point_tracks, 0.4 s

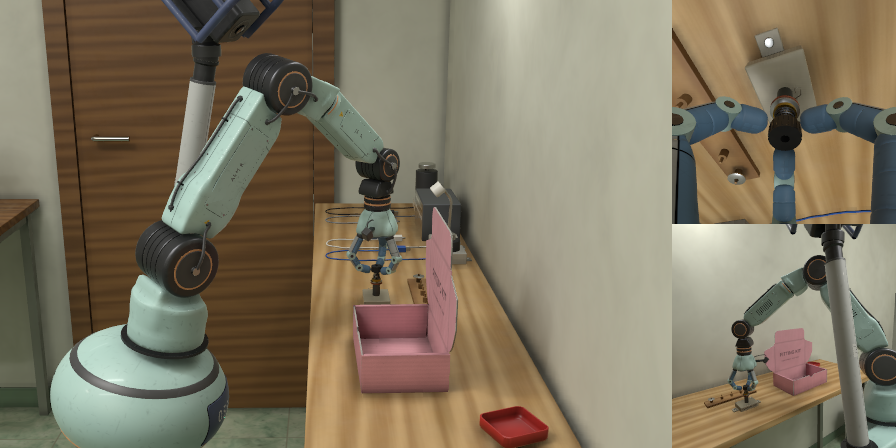R 93 108 1864, 1 96 28, -69 -20 70, 28, tips 0 -22 133, 19 11 133, -19 11 132. Base. Camera 681, 0 -96 -27
0: (376.3, 219.9, 1.830)
1: (383.7, 273.1, 1.847)
2: (368.3, 268.0, 1.881)
3: (0.000, -0.022, 0.133)
4: (0.019, 0.011, 0.133)
5: (-0.019, 0.011, 0.132)
base: (0.000, 0.000, 0.000)

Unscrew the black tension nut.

0: (376.3, 219.9, 1.831)
1: (375.1, 274.2, 1.840)
2: (376.9, 267.1, 1.887)
3: (0.000, -0.023, 0.133)
4: (0.020, 0.011, 0.133)
